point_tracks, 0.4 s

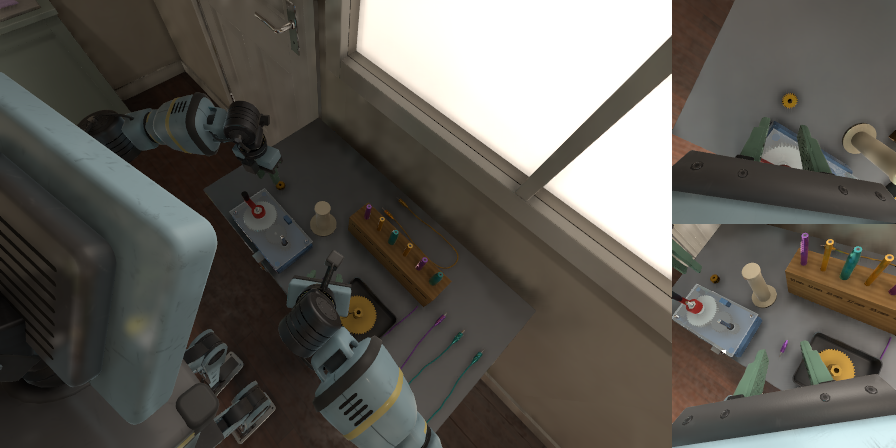R -23 117 659, 8 -16 98, 99 15 -5, 45. L -189 -133 854, 7 41 91, 89 38 -25, 39. Base. Camera 1574, 2 -44 -90
0: (317.1, 299.5, 0.541)
1: (309.7, 274.7, 0.661)
2: (339.4, 279.5, 0.658)
10: (253.9, 148.2, 0.745)
11: (276.3, 179.2, 0.846)
12: (258.6, 172.0, 0.861)
base: (0.000, 0.000, 0.000)

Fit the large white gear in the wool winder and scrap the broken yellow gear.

0: (316.9, 299.6, 0.541)
1: (309.6, 274.7, 0.661)
2: (339.3, 279.5, 0.657)
10: (269.6, 146.1, 0.773)
11: (286.8, 177.0, 0.876)
12: (266.9, 171.1, 0.884)
